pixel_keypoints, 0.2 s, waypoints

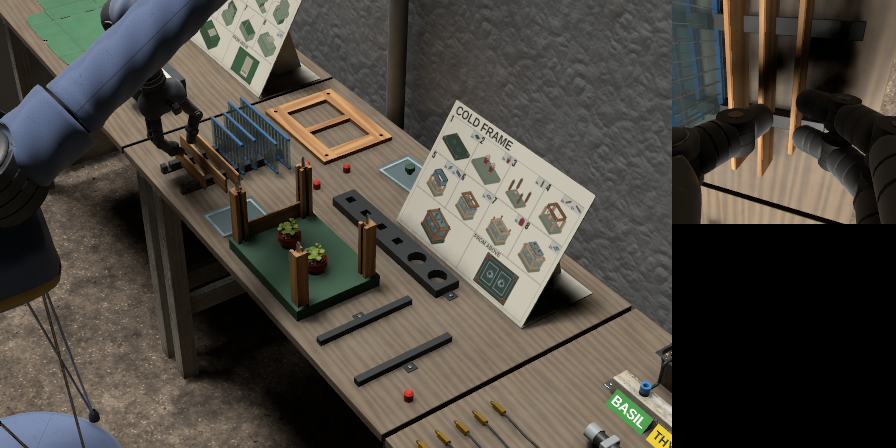R -356 -192 2489, 26 66 70, -80 56 -23, 15, tips 0 -20 177, 15 18 178, -15 18 178. Base. Camera 2237, -1 -79 -61

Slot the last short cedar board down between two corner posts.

R329322501352374501343383502t500501500i500499500m500499500 B500500500
